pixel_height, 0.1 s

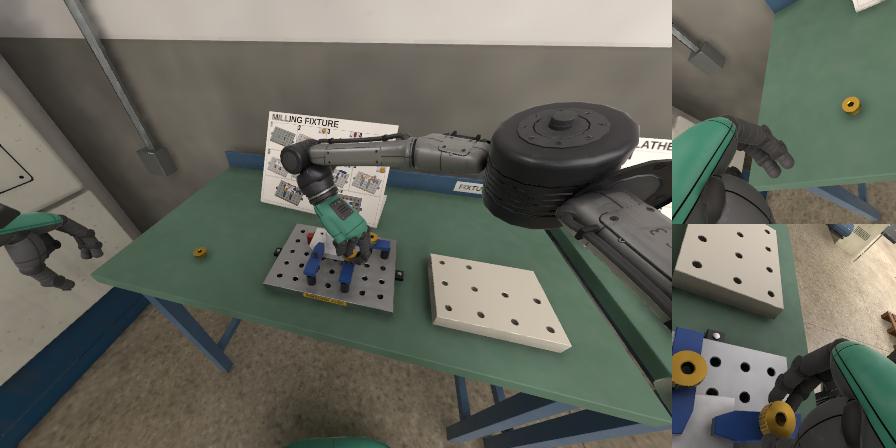R 30 368 330, 0 100 0, 77 0 -64, 23, tips 14 28 124, 24 66 126, 6 67 125, -10 43 56, -22 42 51. L -430 300 235, 0 100 0, 20 0 -98, 50, tips 15 -15 125, 23 -79 126, 6 -79 125, -10 -40 66, -21 -39 60. Base. Head -2 35. Camera 471, 0 66 75, 100 0 0

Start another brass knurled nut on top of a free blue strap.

R349253095500500501485t505530489i498485495m499485494r500500500l500500500 L077266171500500500499t500500500i500500500m500499500r500500500l500500500 B500500500
